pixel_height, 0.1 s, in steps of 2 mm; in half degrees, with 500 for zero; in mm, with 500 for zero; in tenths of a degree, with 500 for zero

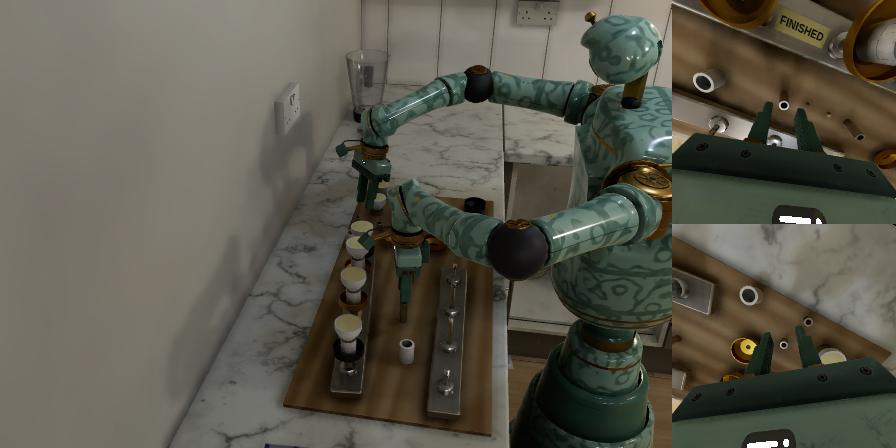R 63 810 1496, -16 98 -9, -47 1 88, 32. L 130 822 1125, -1 100 0, 0 0 100, 32. Base. Camera 1821, -1 51 86, 100 1 0

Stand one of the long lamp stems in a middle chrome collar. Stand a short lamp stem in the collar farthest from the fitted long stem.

R358201495501507500500 L403289500
